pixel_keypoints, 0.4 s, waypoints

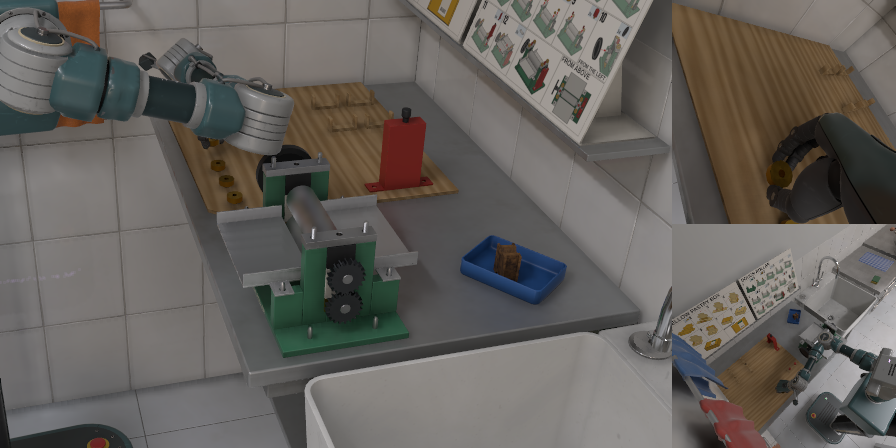R -249 -171 1915, -6 86 51, 52 -41 75, 21, tips 15 29 124, 24 65 125, 6 64 125, -10 40 60, -21 40 54. Base. Camera 1739, 6 -86 -51

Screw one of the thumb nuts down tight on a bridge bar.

R375288500372374503380368497t502518495i498492497m500493497r500501497l500501497 B500500500
